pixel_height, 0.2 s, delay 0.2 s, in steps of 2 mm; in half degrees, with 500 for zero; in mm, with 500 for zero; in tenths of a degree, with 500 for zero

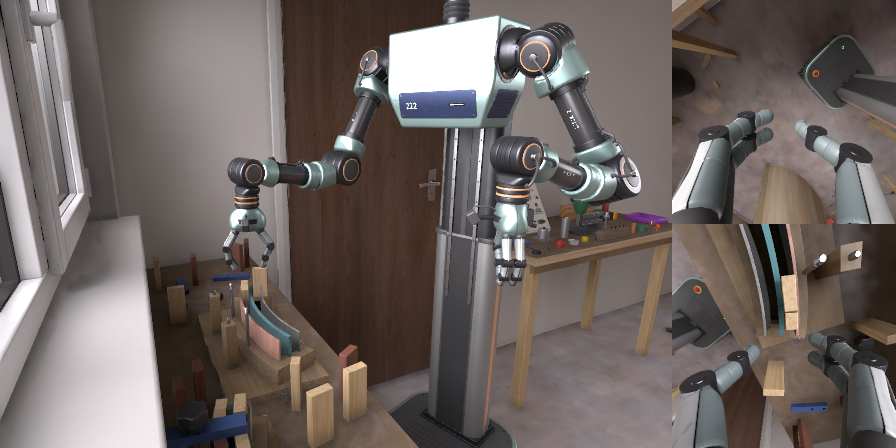R -227 363 1021, -3 100 0, -98 -3 -18, 53, tips 0 -36 145, 12 35 147, -12 35 147. L 332 303 780, 0 100 1, 9 -1 100, 23, tips 0 21 145, 12 -19 146, -12 -19 146. Base. Camera 1320, 0 25 97, 100 1 0

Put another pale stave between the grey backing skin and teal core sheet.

R257257468501511498500t500499500i500500500m500500500 L503272509500500500501t500501500i500500500m500500500 B500500500
